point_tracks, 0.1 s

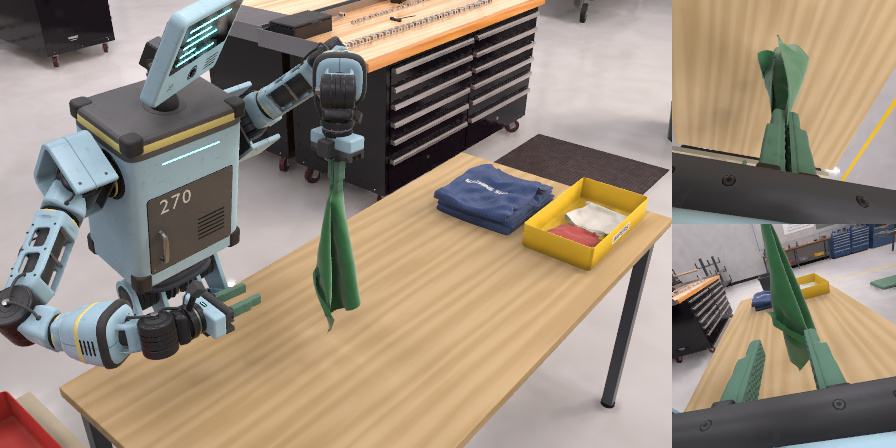R -182 145 1422, 72 -30 62, 69 37 -62, 40. L 0 -83 1495, -2 89 45, 74 31 -59, 2. Base. Camera 1138, -2 -86 -51
0: (197.2, 316.1, 1.347)
1: (237.7, 287.4, 1.441)
2: (255.6, 300.0, 1.403)
10: (336.3, 131.9, 1.441)
11: (338.9, 186.1, 1.488)
12: (331.4, 183.3, 1.501)
base: (0.000, 0.000, 0.000)

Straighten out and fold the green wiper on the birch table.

10: (336.3, 131.9, 1.441)
11: (338.6, 186.0, 1.489)
12: (331.7, 183.3, 1.501)
